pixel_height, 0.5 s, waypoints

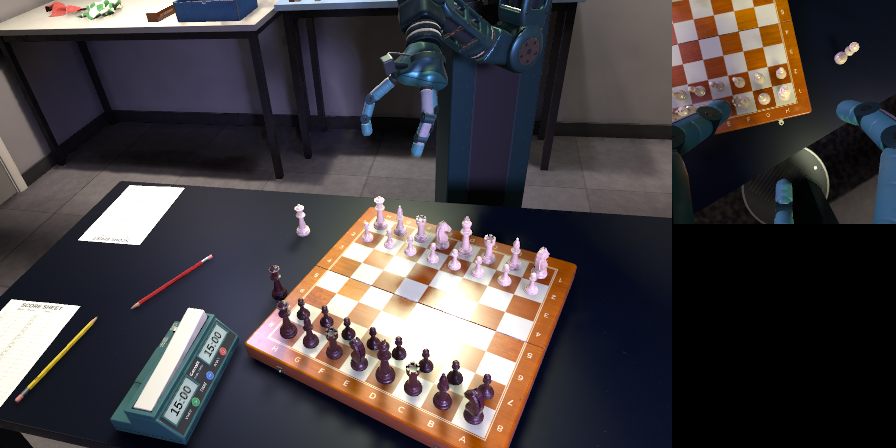R 76 441 819, -29 93 -24, -29 16 95, 110, tips 0 -64 153, 55 32 152, -54 31 153. Camera 631, -6 60 79, 100 10 0

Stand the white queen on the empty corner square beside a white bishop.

done
